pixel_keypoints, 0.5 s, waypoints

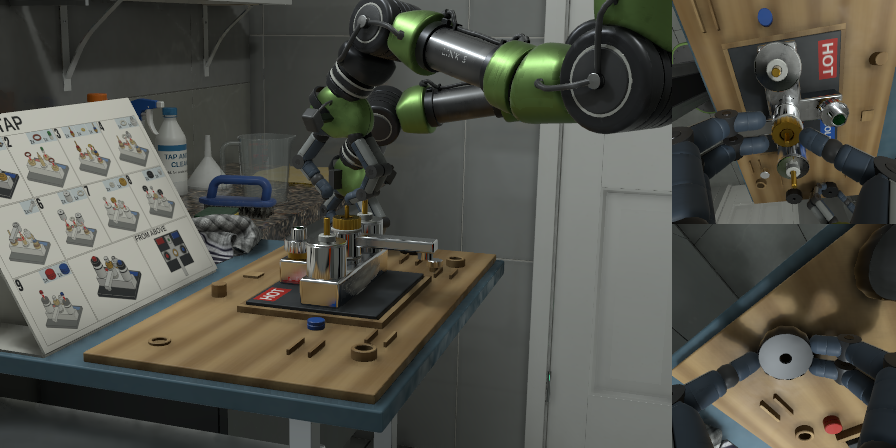R 27 37 1577, -1 98 21, 63 17 -76, 41, tips 0 -29 129, 12 29 130, -12 29 130. L 6 -30 1248, 0 98 21, -83 -12 55, 27, tips 0 22 128, 12 -24 131, -12 -20 129. Base. Camera 379, 0 -98 -21

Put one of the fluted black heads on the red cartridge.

R515389482505495478523501485t500505499i500495499m500497499 L475329411458476405491478419t500500501i500502500m500499500 B500499499
